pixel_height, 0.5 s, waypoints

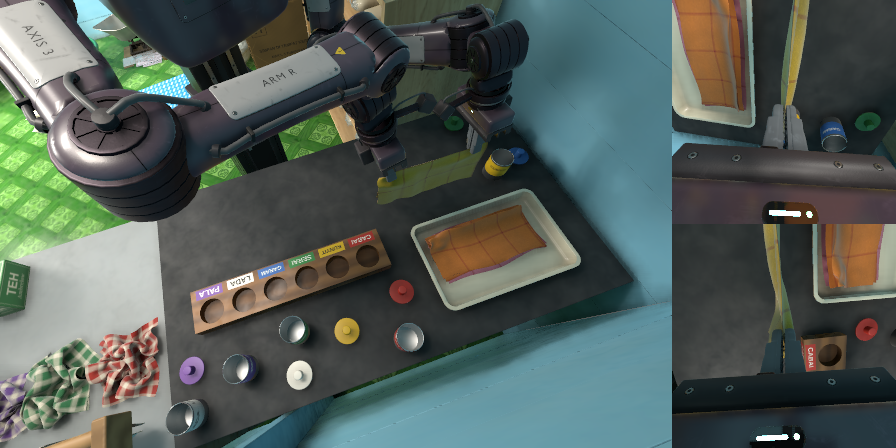R 68 527 354, 23 97 -4, 32 -12 -94, 2. L 250 527 414, 15 99 -7, -32 11 94, 2. Base. Camera 693, -7 91 42, 100 8 0

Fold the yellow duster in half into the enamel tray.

R408192171488499494498 L497162171486503503498 B500500500
